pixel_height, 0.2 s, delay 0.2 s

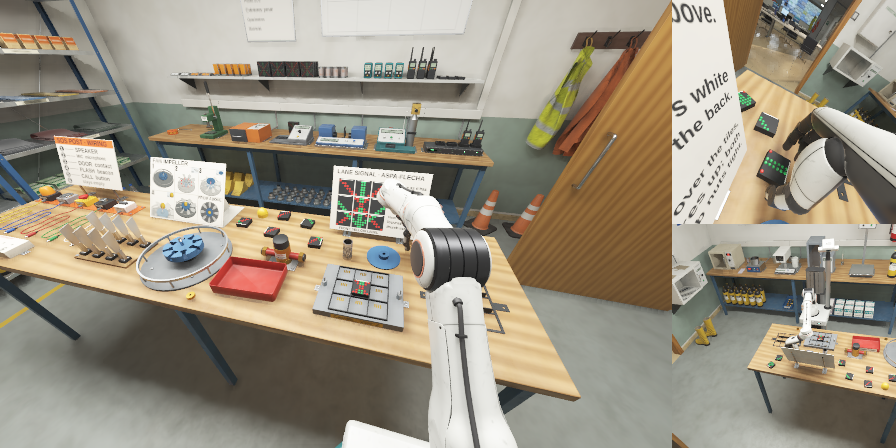R 337 612 661, 6 99 10, 94 -3 -35, 47, tips 21 20 177, 21 114 178, 9 62 105, -14 57 94, -31 56 85. Base. Camera 655, 0 59 81, 100 0 0

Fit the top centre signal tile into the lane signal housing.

R419252026500500499479t500513500i500488500m500500500l500500500 B500500500
